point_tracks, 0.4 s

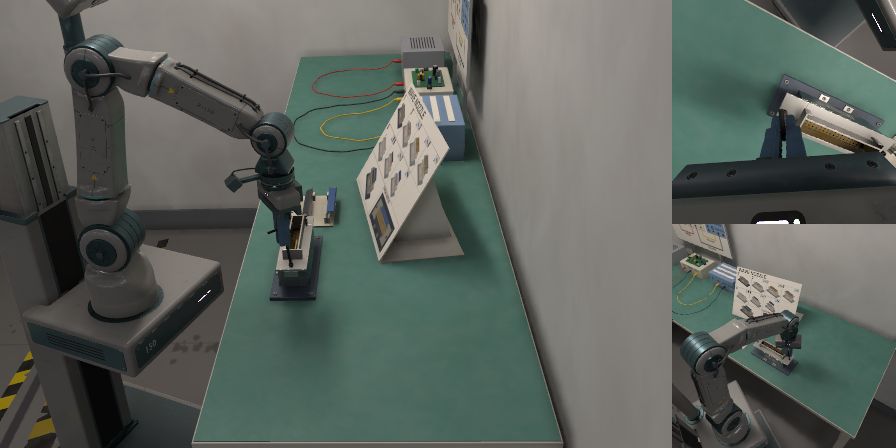R -107 28 1523, 5 87 49, -45 -42 79, 5. Base. Camera 909, -5 -87 -49
0: (276.5, 183.5, 1.464)
1: (284.3, 239.8, 1.513)
2: (279.4, 234.5, 1.532)
base: (0.000, 0.000, 0.000)

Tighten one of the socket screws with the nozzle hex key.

0: (276.1, 182.7, 1.470)
1: (281.3, 238.7, 1.519)
2: (281.4, 233.8, 1.537)
